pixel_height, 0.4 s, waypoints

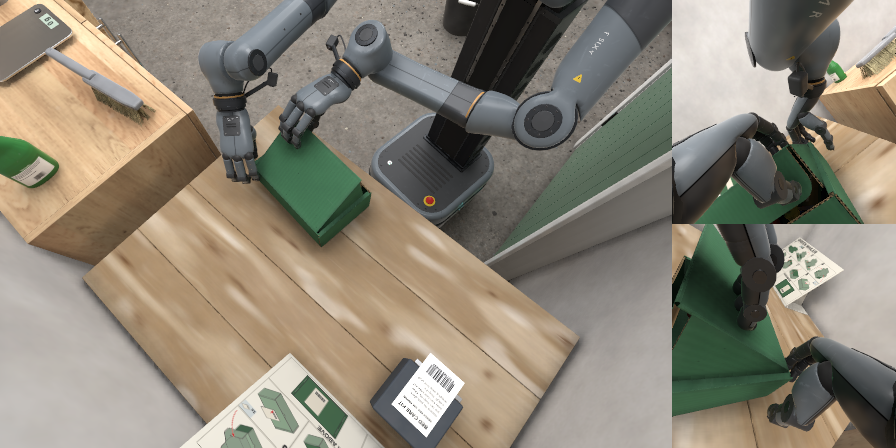R -206 695 395, 1 100 -7, 3 -7 -100, 44, tips 16 17 123, 26 77 125, 6 77 124, -15 77 121. L -93 627 437, -38 86 -35, 64 51 58, 45, tips 17 -15 123, 26 -77 125, 6 -77 124, -15 -77 121. Base. Camera 754, -2 94 34, 100 2 0

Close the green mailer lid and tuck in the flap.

R252164058500500500499t500500500i500499499r500500500 L299134114501500500487t500494500i500503500m500500501r500505500 B500500500
